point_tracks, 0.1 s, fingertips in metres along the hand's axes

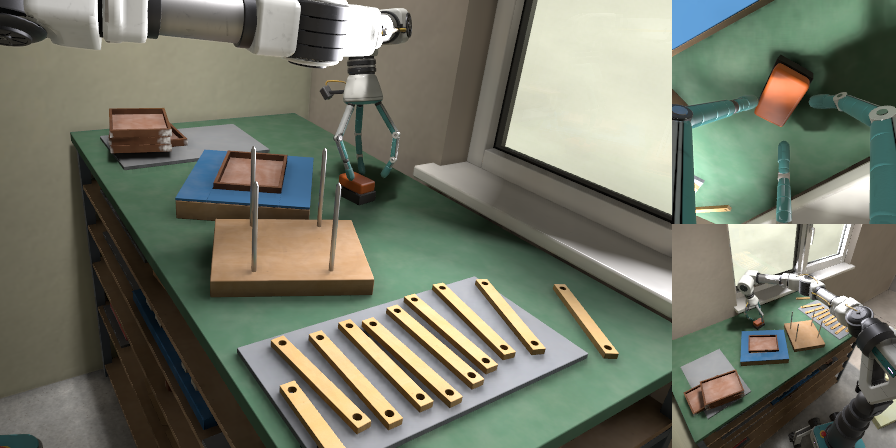R 64 -111 1218, 5 97 23, 77 -19 61, 67, tips 0 -41 200, 35 20 200, -34 19 199. Base. Camera 1290, 8 -89 -44
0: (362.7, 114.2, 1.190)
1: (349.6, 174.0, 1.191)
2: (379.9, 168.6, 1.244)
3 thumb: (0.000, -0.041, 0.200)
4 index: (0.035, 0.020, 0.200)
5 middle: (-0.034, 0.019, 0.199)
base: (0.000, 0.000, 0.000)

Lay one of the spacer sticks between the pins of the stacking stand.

0: (364.7, 104.9, 1.164)
1: (351.5, 164.8, 1.180)
2: (377.3, 161.4, 1.215)
3 thumb: (0.000, -0.029, 0.200)
4 index: (0.025, 0.014, 0.200)
5 middle: (-0.024, 0.014, 0.199)
